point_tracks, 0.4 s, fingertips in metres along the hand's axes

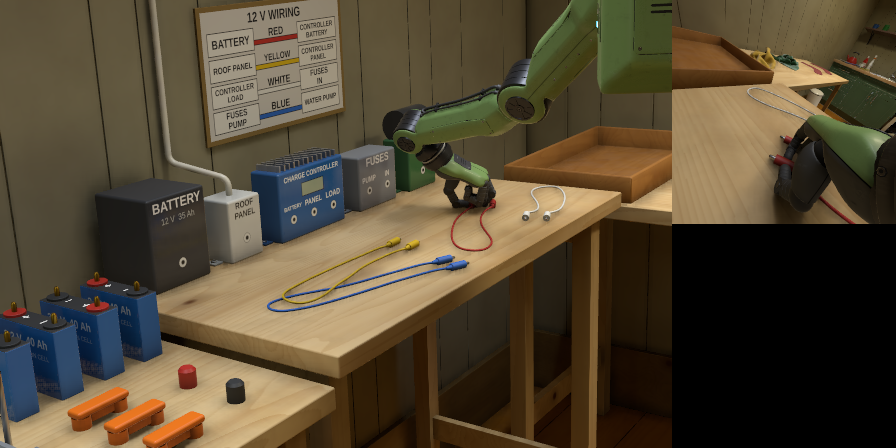R 280 -29 2039, 12 86 51, 99 -5 -14, 0, tips 18 37 105, 18 59 106, 6 45 63, -10 43 55. Base. Camera 530, -6 -96 -27
0: (467.6, 157.5, 1.978)
1: (465.6, 209.3, 2.040)
2: (475.4, 208.8, 2.038)
3 thumb: (0.018, 0.037, 0.105)
4 index: (0.018, 0.059, 0.106)
5 middle: (0.006, 0.045, 0.063)
6 ring: (-0.010, 0.043, 0.055)
base: (0.000, 0.000, 0.000)

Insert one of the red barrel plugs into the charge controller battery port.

0: (463.2, 134.7, 1.960)
1: (461.9, 187.0, 2.024)
2: (471.7, 186.1, 2.022)
3 thumb: (0.021, 0.060, 0.090)
4 index: (0.023, 0.037, 0.091)
5 middle: (0.006, 0.044, 0.063)
6 ring: (-0.010, 0.043, 0.056)
